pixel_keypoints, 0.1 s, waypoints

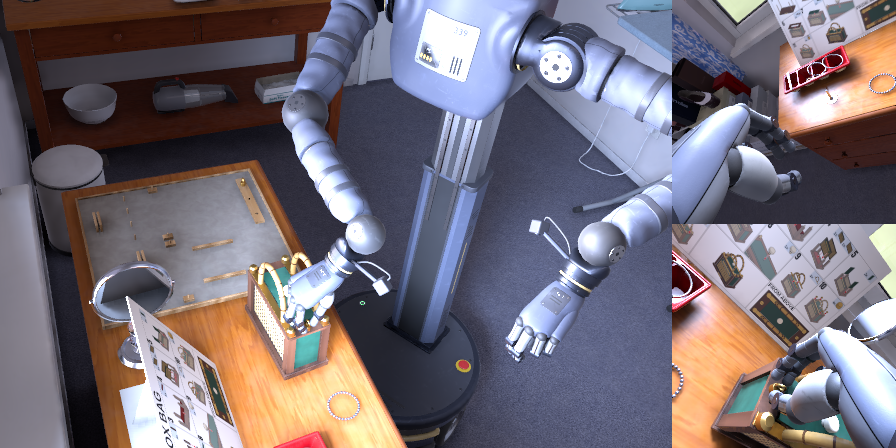R -54 193 1362, -13 70 70, -87 26 -42, 11, tips 15 34 124, 23 59 125, 6 60 125, -10 40 66, -21 39 59. L 324 211 1207, -10 74 66, 73 -40 55, 21, tips 15 -29 125, 24 -65 125, 6 -65 125, -10 -40 66, -21 -39 59. Base. Camera 1202, 9 -74 -67

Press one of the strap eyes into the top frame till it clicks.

R478588502477643501466649503t500502500i500495500m500498500r500500499l499500499 L706611500693671501677690499t500500500i500500500m500500499r500500500l500500500
